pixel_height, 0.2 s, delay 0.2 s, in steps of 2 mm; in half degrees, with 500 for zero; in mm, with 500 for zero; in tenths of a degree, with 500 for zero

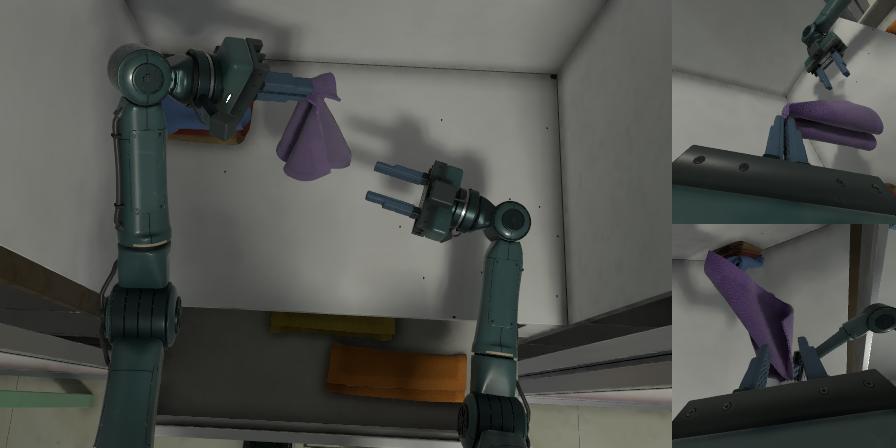R 76 946 331, -95 -9 29, -29 -2 -96, 39. L -37 768 397, 85 50 17, -45 86 -26, 4. Base. Camera 1916, 1 96 27, 100 -1 0

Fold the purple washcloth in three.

R377182485500500500500 L300088574500500500499 B500500500
